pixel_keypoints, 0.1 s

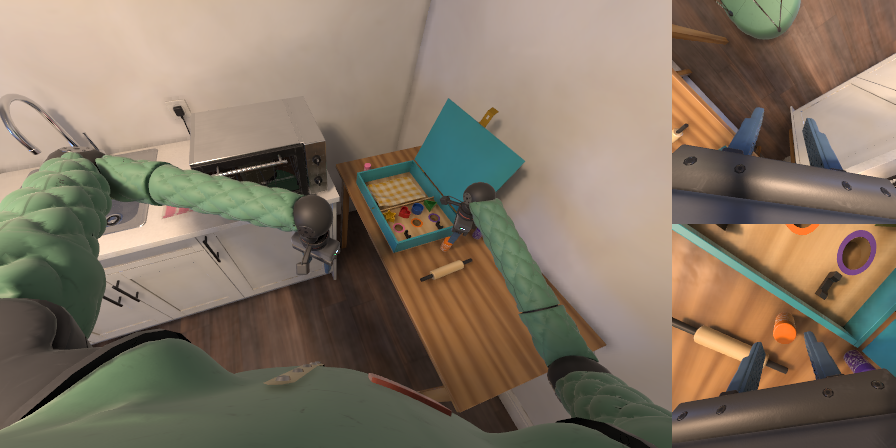R 442 39 933, 0 60 80, 45 -71 54, 50. L -49 109 679, 0 60 80, -89 -37 28, 50. Base. Camera 872, 0 -60 -80

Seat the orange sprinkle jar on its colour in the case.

R625492529 L478522500 B500500500
